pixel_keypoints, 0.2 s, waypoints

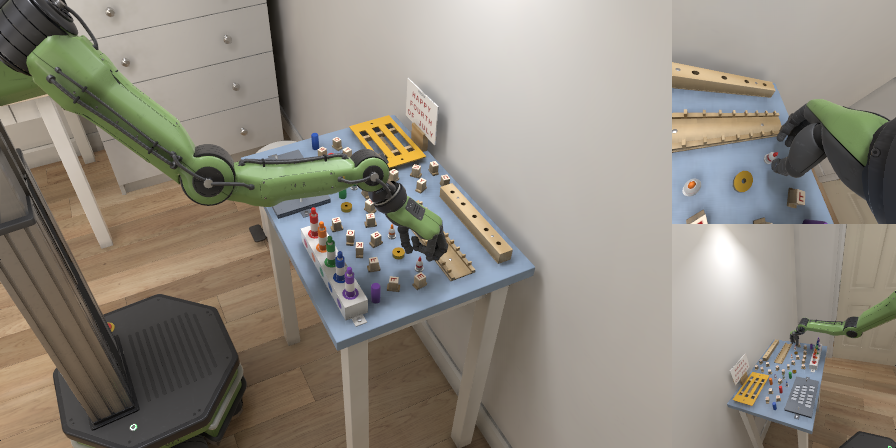R 170 53 1200, 4 72 69, 95 19 -26, 29, tips 15 25 125, 24 69 126, 6 69 125, -10 40 66. Base. Camera 927, -4 -73 -69

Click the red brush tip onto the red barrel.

R586477505572539504592545505t500505500i500495500m500496500r500500500 B500500500
